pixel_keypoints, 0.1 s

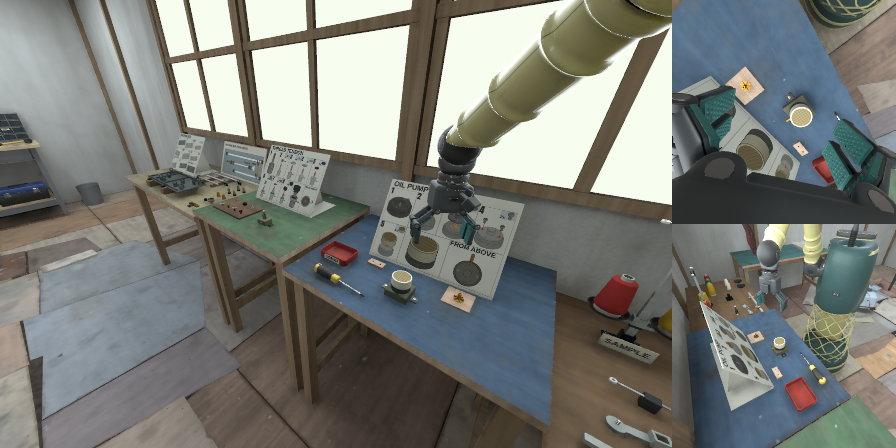R 259 39 632, 0 89 46, -100 -2 4, 112. Base. Camera 552, 0 -89 -46

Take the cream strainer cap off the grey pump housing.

R610456507627525504574522508 B500500500
